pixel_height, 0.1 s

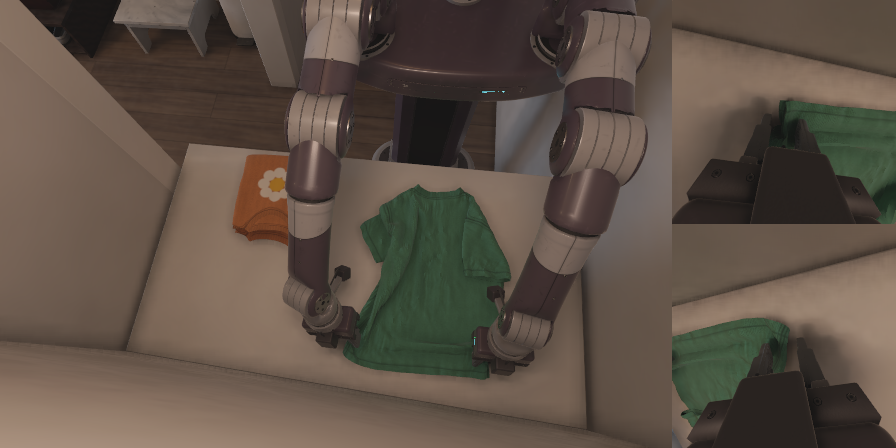R -64 882 67, 21 94 -25, -96 25 13, 36. L 219 885 23, -3 98 -21, -99 0 14, 36. Base. Camera 916, -9 94 34, 100 9 0

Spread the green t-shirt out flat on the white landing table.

R343336047500500500504 L490358044499500499504 B500500500
